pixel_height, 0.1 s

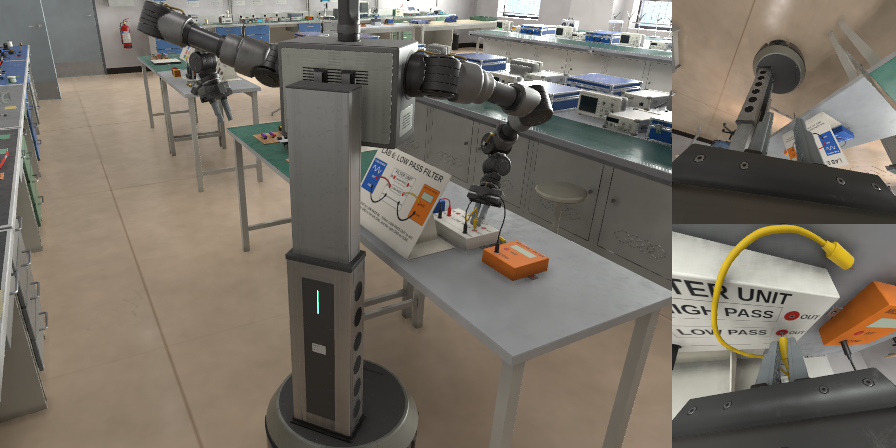R 468 763 1681, -38 75 -54, 81 -1 -59, 12. L -396 466 1931, 35 90 -28, 64 -1 77, 30. Base. Camera 838, 0 42 91, 100 1 0

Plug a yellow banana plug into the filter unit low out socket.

R475223065501500500488 L225117372 B500500500
